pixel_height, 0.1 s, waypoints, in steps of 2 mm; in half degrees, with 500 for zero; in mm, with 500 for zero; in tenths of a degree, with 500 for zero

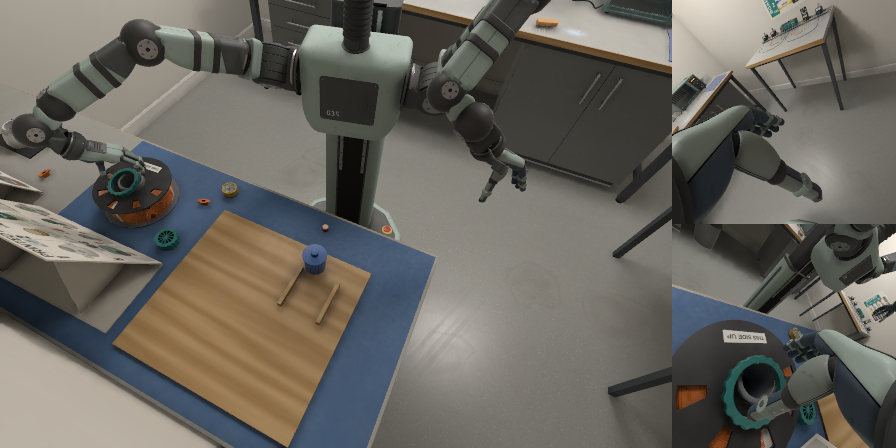R -529 694 644, 1 100 4, 95 -3 33, 80, tips 12 -7 104, 17 86 105, 3 86 105, -10 87 102. L 372 590 505, 11 96 -28, -93 0 -36, 81, tips 13 10 103, 18 -89 104, 3 -89 105, -11 -90 102. Base. Camera 1631, 2 82 57, 100 -2 0

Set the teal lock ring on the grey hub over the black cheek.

R121171468505528499501t500490496i500509496m500510496r500510496 L501191521500500500500 B500500500
